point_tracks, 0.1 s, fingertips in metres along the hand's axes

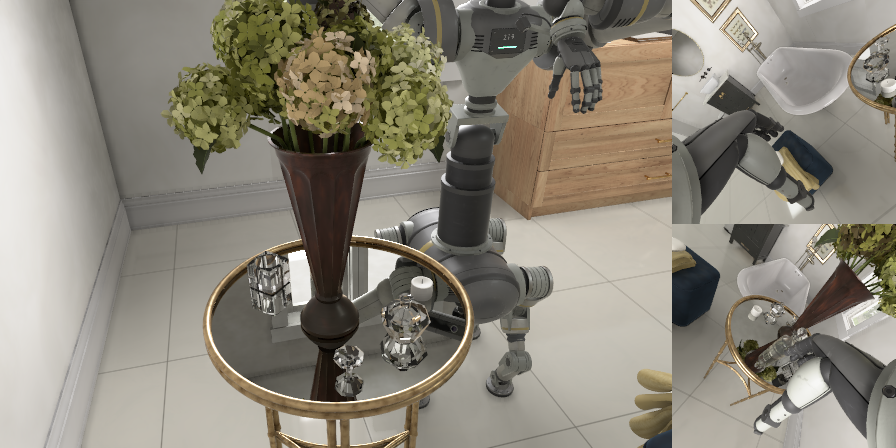R -20 -188 1113, 2 87 48, 15 48 -87, 81, tips 13 -10 103, 18 89 104, 3 90 105, -11 90 102, -24 88 86. L 445 -241 979, 2 87 49, -15 -48 87, 81, tips 13 10 103, 18 -89 104, 3 -90 105, -11 -90 102, -24 -88 86. Camera 1437, -2 -87 -48
0: (323.9, 83.4, 1.055)
1: (322.9, 130.9, 1.157)
2: (328.8, 145.9, 1.070)
3 thumb: (0.013, -0.010, 0.103)
4 index: (0.018, 0.089, 0.104)
5 middle: (0.003, 0.090, 0.105)
6 ring: (-0.011, 0.090, 0.102)
7 little: (-0.024, 0.088, 0.086)
10: (576.9, 34.2, 0.921)
11: (550.6, 92.8, 1.023)
12: (578.6, 106.5, 0.935)
13 thumb: (0.013, 0.010, 0.103)
14 index: (0.018, -0.089, 0.104)
15 middle: (0.003, -0.090, 0.105)
16 ring: (-0.011, -0.090, 0.102)
17 little: (-0.024, -0.088, 0.086)

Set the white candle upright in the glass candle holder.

0: (329.1, 96.0, 1.076)
1: (327.4, 141.6, 1.178)
2: (334.4, 157.2, 1.091)
10: (577.0, 34.2, 0.921)
11: (550.6, 92.8, 1.023)
12: (578.7, 106.6, 0.935)
